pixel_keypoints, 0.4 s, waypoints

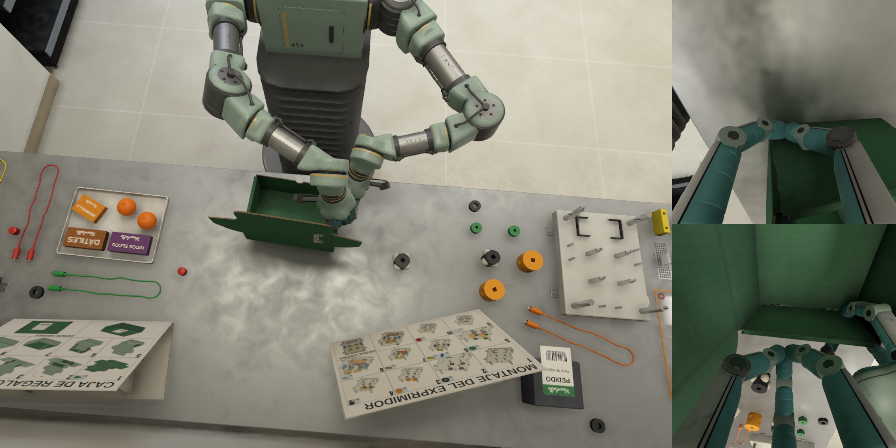R 10 -8 1085, 10 42 90, 57 -76 29, 0, tips 0 -6 147, 6 5 148, -7 4 148. L 17 -63 1204, -27 47 84, 46 83 -31, 4, tips 0 8 143, 7 -1 142, -15 -7 145. Base. Camera 1149, 2 -30 -95

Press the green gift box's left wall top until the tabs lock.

R497464505500500504504492504t500504498i494496496m506497496 L517432501506469502504463500t500490494i484506489m517515487 B500500500
